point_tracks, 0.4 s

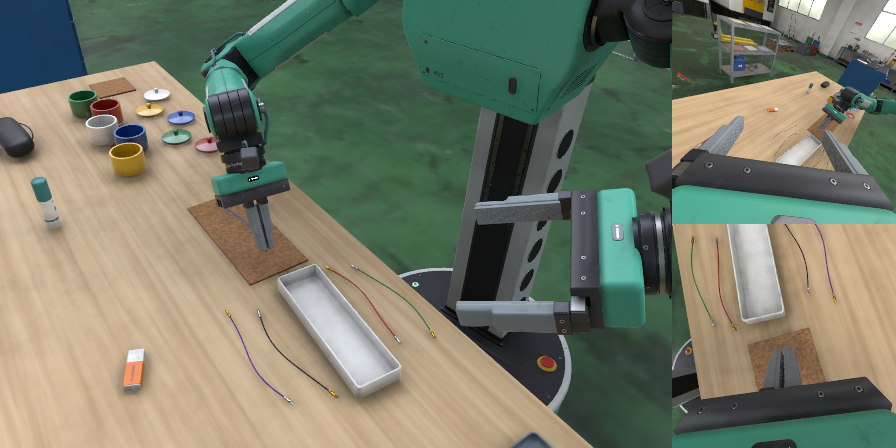R -115 29 937, 21 95 21, -88 28 -38, 3. L 126 30 499, -90 6 44, 29 -67 68, 110. Camera 1435, 1 -80 -60
0: (245.9, 168.8, 0.912)
1: (270.6, 238.9, 0.942)
2: (257.5, 243.0, 0.933)
10: (637.5, 252.9, 0.447)
11: (489.0, 208.7, 0.543)
12: (471.4, 317.2, 0.455)

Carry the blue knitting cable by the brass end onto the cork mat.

0: (249.2, 182.9, 0.922)
1: (272.8, 252.2, 0.951)
2: (261.4, 255.8, 0.943)
10: (637.5, 252.5, 0.447)
11: (489.0, 208.4, 0.544)
12: (471.5, 316.7, 0.455)
